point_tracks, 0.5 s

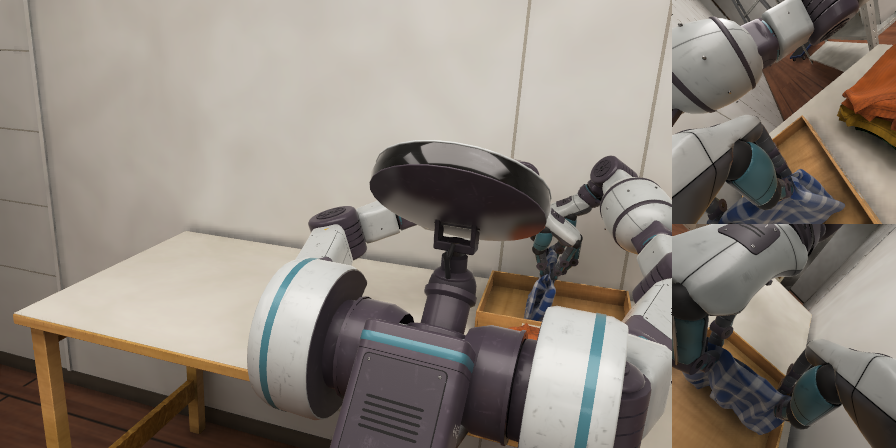R 564 74 1607, -1 89 45, -94 -16 29, 0, tips 21 44 154, 30 65 155, 6 64 155. L 524 117 1471, -2 89 45, -94 -16 29, 1, tips 19 -41 153, 26 -62 154, 5 -63 153. Base. Camera 1487, 3 -95 -30
0: (556.0, 209.9, 1.553)
1: (552.1, 251.5, 1.604)
2: (544.2, 250.2, 1.610)
3: (0.021, 0.044, 0.154)
4: (0.030, 0.065, 0.155)
5: (0.006, 0.064, 0.155)
10: (560.4, 227.0, 1.417)
11: (547.0, 270.4, 1.474)
12: (556.0, 272.0, 1.468)
13: (0.019, -0.041, 0.153)
14: (0.026, -0.062, 0.154)
15: (0.005, -0.063, 0.153)
base: (0.000, 0.000, 0.000)

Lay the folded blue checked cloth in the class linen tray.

0: (568.3, 218.5, 1.551)
1: (562.7, 260.1, 1.601)
2: (554.7, 258.6, 1.607)
3: (0.023, 0.069, 0.145)
4: (0.029, 0.051, 0.149)
5: (0.006, 0.056, 0.151)
10: (573.9, 236.5, 1.414)
11: (558.7, 279.6, 1.470)
12: (567.4, 281.4, 1.465)
13: (0.024, -0.064, 0.146)
14: (0.028, -0.046, 0.148)
15: (0.006, -0.057, 0.151)
